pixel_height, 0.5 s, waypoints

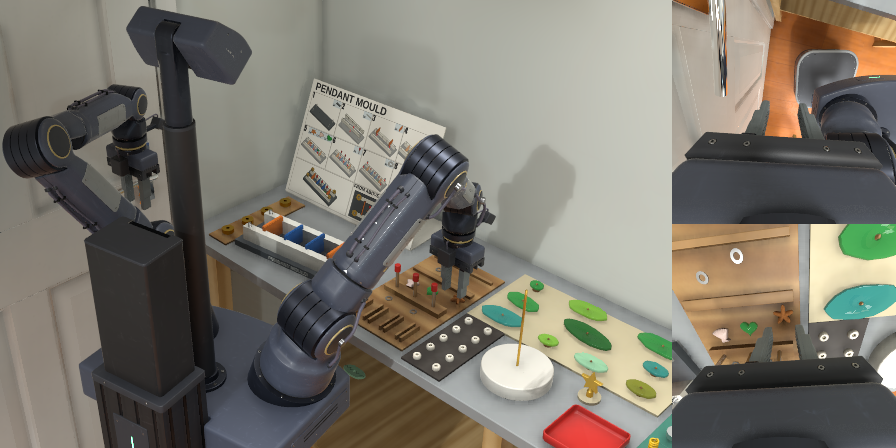R 250 1194 1702, 0 100 0, 70 0 -72, 32. L -422 1022 1784, 0 100 0, 78 0 -62, 41. Camera 1236, 0 52 85, 100 0 0

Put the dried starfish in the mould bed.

R453298011500501500500
